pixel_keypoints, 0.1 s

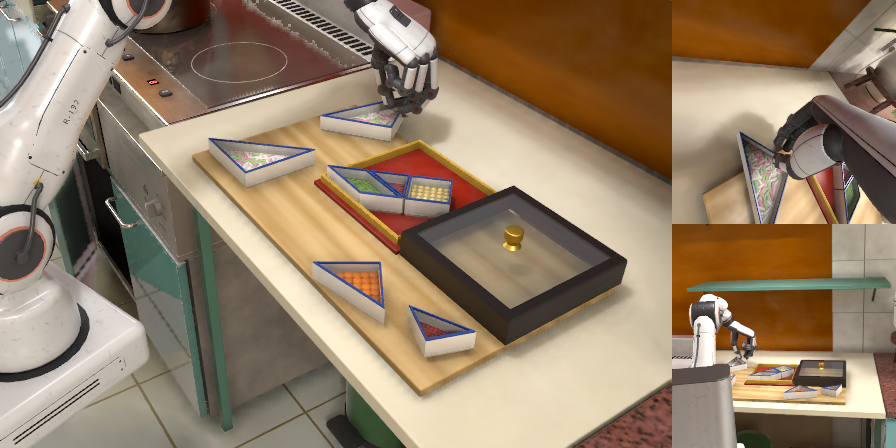R 114 -222 1368, -7 79 60, 94 26 -23, 11, tips 21 50 176, 34 83 178, 9 83 177, -14 57 94, -30 55 85. Base. Camera 709, 1 -81 -59

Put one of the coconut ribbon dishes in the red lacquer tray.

R570229502552318503572324502t500500500i500500500m500500500r500500500l501500499 B500500500
